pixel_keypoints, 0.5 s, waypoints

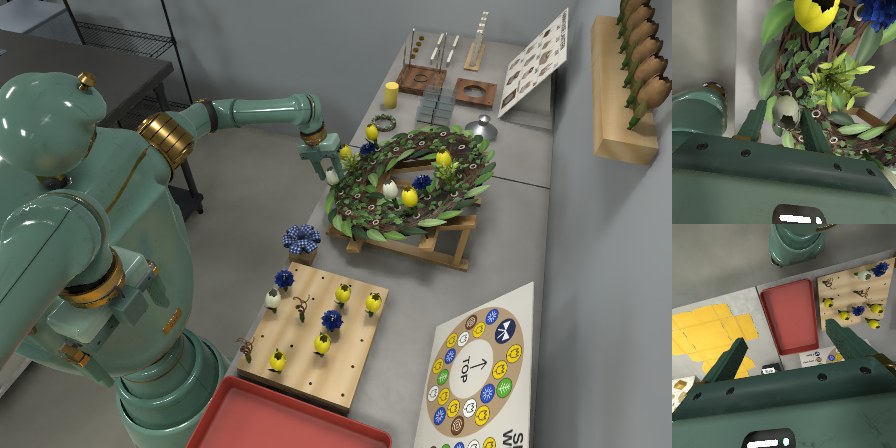R -267 148 594, 1 67 75, 35 -70 62, 110. L -13 -138 1266, 33 72 62, 88 0 -47, 47. Base. Camera 971, -1 -67 -75

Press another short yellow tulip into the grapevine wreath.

R261589500 L469349452497405454475407456 B500500500
